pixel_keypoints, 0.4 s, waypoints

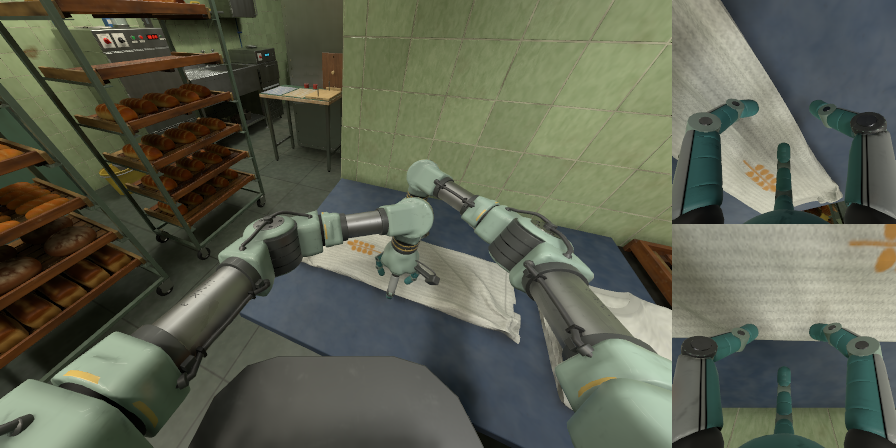R 244 24 771, 5 65 76, -60 -58 54, 66, tips 0 -41 146, 36 20 147, -35 21 147. L 158 160 620, 0 74 67, -38 62 -68, 66, tips 0 41 146, 36 -20 147, -36 -21 147. Base. Head 0 42. Camera 597, 0 -74 -67

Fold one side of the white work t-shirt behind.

R576479525579527519558502525t500500500i500500500m500500500 L562552531550613523557572530t500500500i500500500m500500500 B500500500
